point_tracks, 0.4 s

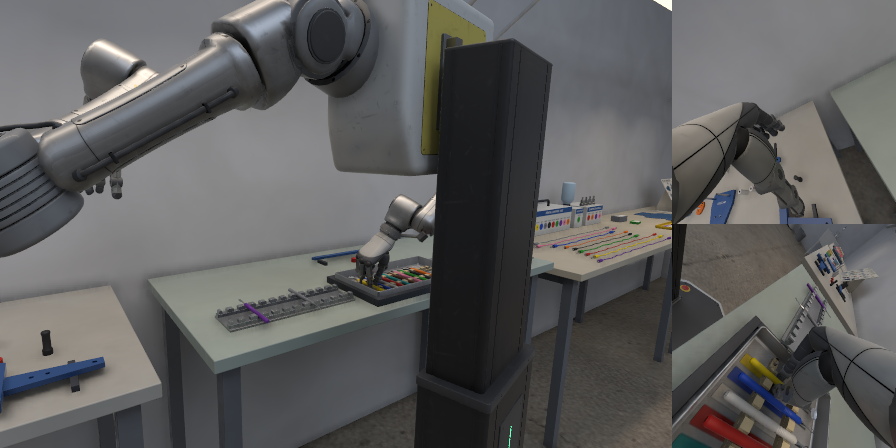R 101 173 1184, -7 90 43, -81 20 -56, 0, tips 16 36 134, 18 57 136, 7 47 75, -10 44 67. L -439 -67 789, -1 98 18, 77 13 -63, 104, tips 9 10 133, 25 -112 135, 6 -113 135, -11 -113 131. Base. Camera 1261, 2 -98 -18
0: (374.8, 246.7, 1.132)
1: (372.6, 282.2, 1.190)
2: (367.3, 284.1, 1.179)
3: (0.016, 0.036, 0.134)
4: (0.018, 0.057, 0.136)
5: (0.007, 0.047, 0.075)
6: (-0.010, 0.044, 0.067)
10: (100.5, 124.1, 0.767)
11: (120.3, 190.9, 0.750)
12: (93.5, 186.0, 0.828)
13: (0.009, 0.010, 0.133)
14: (0.025, -0.112, 0.135)
15: (0.006, -0.113, 0.135)
16: (-0.011, -0.113, 0.131)
base: (0.000, 0.000, 0.000)

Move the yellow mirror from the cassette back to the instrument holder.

0: (375.7, 246.8, 1.134)
1: (373.5, 282.2, 1.192)
2: (368.3, 284.1, 1.181)
3: (0.017, 0.042, 0.133)
4: (0.018, 0.055, 0.134)
5: (0.007, 0.047, 0.072)
6: (-0.010, 0.045, 0.064)
10: (100.7, 124.1, 0.767)
11: (120.4, 190.8, 0.750)
12: (93.6, 185.9, 0.828)
